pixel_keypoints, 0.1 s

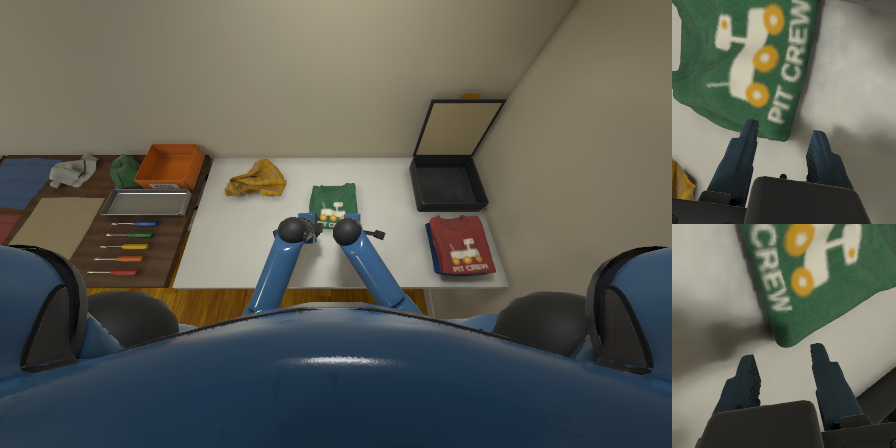R 69 9 810, 18 -5 98, 0 -100 -5, 45. L -74 8 810, 17 -5 98, 0 100 5, 43. Base. Head 0 63. Camera 796, 0 -45 -89

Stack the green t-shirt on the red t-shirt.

R513504524517514521517487521 L471503525 B500500500
